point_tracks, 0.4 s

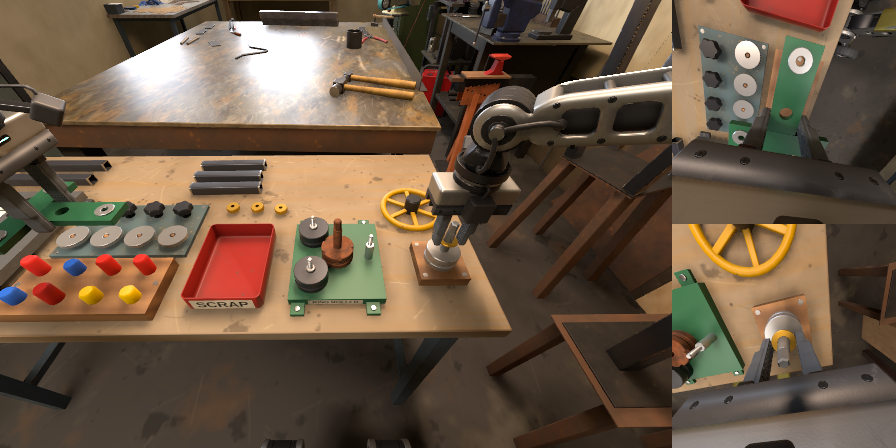R 198 23 463, 0 70 71, 100 -1 1, 33. L -392 -17 369, 0 70 71, 1 71 -70, 38. Base. Head 0 46. Camera 1233, 0 -70 -72
0: (474.6, 179.7, 0.378)
1: (433.7, 236.1, 0.463)
2: (463.9, 235.8, 0.464)
10: (-33.3, 127.9, 0.283)
11: (36.3, 225.6, 0.349)
12: (67.0, 197.2, 0.389)
base: (0.000, 0.000, 0.000)
head: (0.000, 0.798)

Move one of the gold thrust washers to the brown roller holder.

0: (469.1, 191.3, 0.393)
1: (427.3, 243.7, 0.478)
2: (462.6, 243.5, 0.479)
10: (-35.8, 126.0, 0.281)
11: (37.6, 221.9, 0.350)
12: (63.1, 198.4, 0.383)
head: (0.001, 0.795)
